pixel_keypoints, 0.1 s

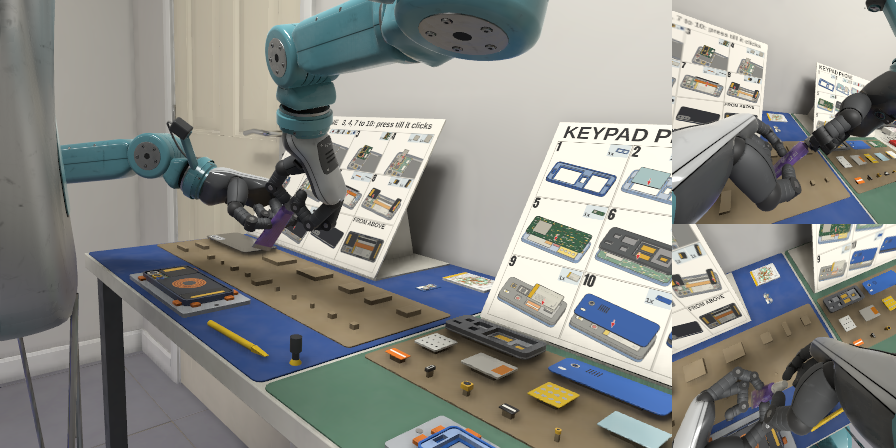R -63 -13 720, -55 54 63, 70 72 0, 11, tips 18 27 106, 18 63 108, 7 43 73. L -79 8 745, 51 67 -54, -78 9 -62, 7, tips 18 -31 106, 19 -61 109, 6 -45 63. Base. Camera 252, 4 -98 -19

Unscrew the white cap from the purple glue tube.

R502403500446474500460495500t500501500i500500500m500500502 L408427500437509503449506498t500488495i502517487m500500501
